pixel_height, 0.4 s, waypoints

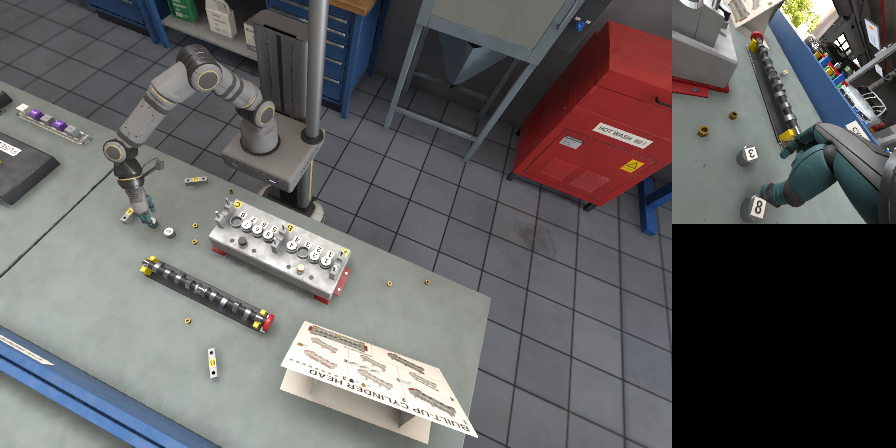R -480 905 490, 0 100 0, 21 0 -98, 25, tips 13 13 104, 12 66 106, 5 36 62. Base. Camera 990, 9 87 48, 99 -10 0

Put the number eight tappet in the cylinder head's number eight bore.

R146215058500492501500t500500500m500500500 B500500500
